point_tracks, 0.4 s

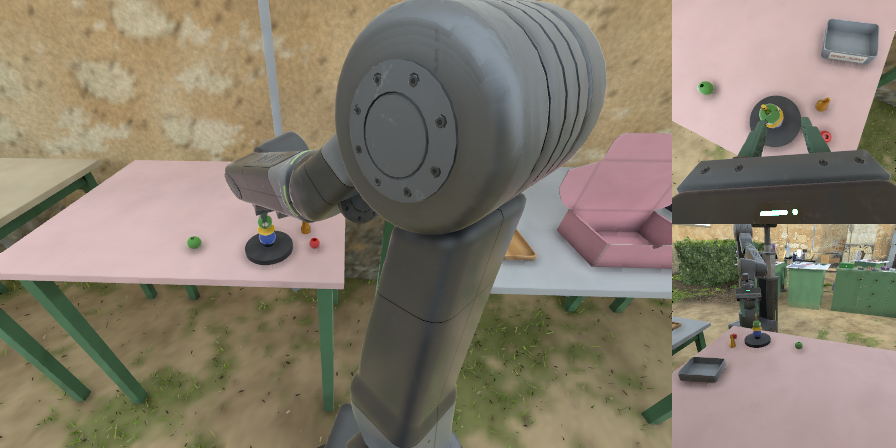R -142 -24 685, -25 37 89, 89 -27 36, 49. Base. Camera 510, 0 -81 -59
0: (279.2, 188.4, 0.578)
1: (260.7, 216.5, 0.672)
2: (289.0, 209.0, 0.698)
base: (0.000, 0.000, 0.000)

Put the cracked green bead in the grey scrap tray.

0: (269.9, 188.3, 0.574)
1: (251.2, 217.4, 0.666)
2: (279.7, 209.1, 0.694)
